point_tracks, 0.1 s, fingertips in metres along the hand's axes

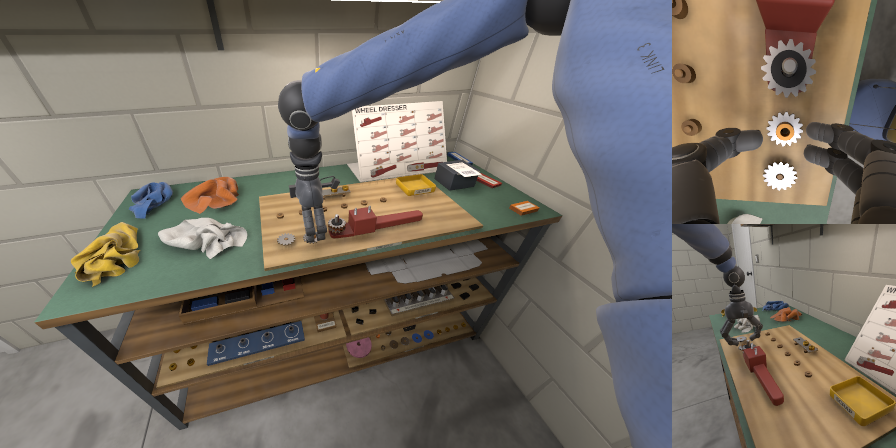R -72 17 752, 0 79 61, 28 59 -76, 49, tips 0 -37 160, 15 35 161, -15 35 161. Camera 510, 0 -80 -60
0: (308.0, 193.8, 0.679)
1: (308.2, 221.9, 0.779)
2: (313.0, 236.1, 0.726)
3 thumb: (0.000, -0.037, 0.160)
4 index: (0.015, 0.035, 0.161)
5 middle: (-0.015, 0.035, 0.161)

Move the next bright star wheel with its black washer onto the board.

0: (308.0, 182.1, 0.658)
1: (308.4, 212.6, 0.758)
2: (313.3, 226.5, 0.705)
3 thumb: (0.000, -0.036, 0.160)
5 middle: (-0.015, 0.035, 0.162)
